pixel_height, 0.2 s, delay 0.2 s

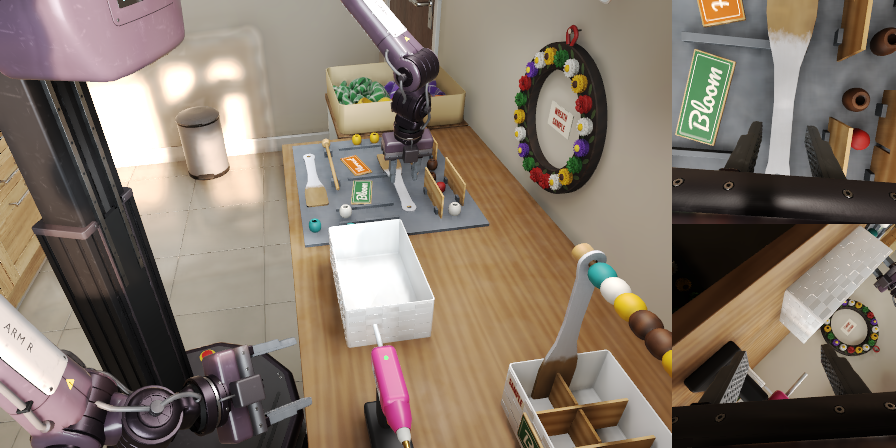R -88 568 445, 73 36 59, -24 -66 71, 74. L 136 596 1044, -3 98 22, 99 0 13, 44. Base. Camera 656, -3 57 82, 100 5 0

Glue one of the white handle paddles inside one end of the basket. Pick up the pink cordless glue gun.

R319401085456531448500 L402174060 B500500500
